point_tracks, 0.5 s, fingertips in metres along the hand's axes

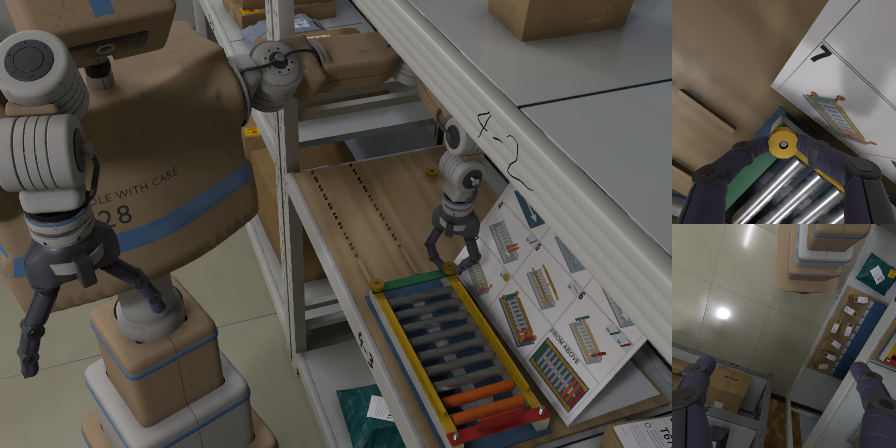R -262 118 786, -1 77 64, 79 -39 48, 126, tips 0 -74 146, 0 74 147. L 228 83 1439, 0 77 64, 88 30 -37, 21, tips 0 19 146, 0 -19 146. Base. Camera 1046, 0 -77 -64
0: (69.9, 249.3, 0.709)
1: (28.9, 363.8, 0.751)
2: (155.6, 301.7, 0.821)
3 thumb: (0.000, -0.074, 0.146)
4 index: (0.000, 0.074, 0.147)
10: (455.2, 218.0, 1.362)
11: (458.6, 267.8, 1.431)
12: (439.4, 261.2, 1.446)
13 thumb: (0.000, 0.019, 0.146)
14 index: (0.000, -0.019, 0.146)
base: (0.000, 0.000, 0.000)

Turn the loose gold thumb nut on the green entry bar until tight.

0: (69.5, 249.2, 0.709)
1: (28.6, 363.7, 0.751)
2: (155.3, 301.7, 0.821)
10: (455.1, 217.1, 1.362)
11: (452.7, 267.6, 1.430)
12: (444.7, 260.0, 1.447)
13 thumb: (0.000, -0.006, 0.134)
14 index: (0.000, 0.017, 0.126)
